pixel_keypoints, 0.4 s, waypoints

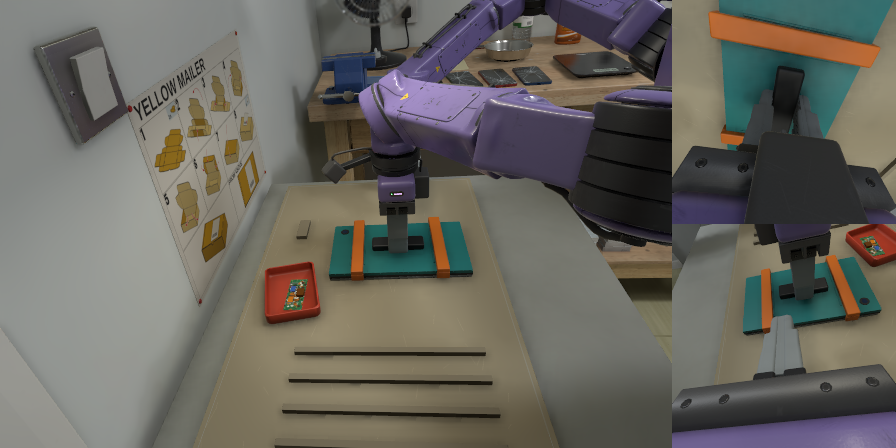R 132 -83 757, -2 87 -49, -99 4 12, 0. L 96 22 691, 11 83 55, -8 56 -83, 25. Base. Camera 449, -10 -83 -55

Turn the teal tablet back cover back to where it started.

R572346500 L559402498563512513559502484 B500500500
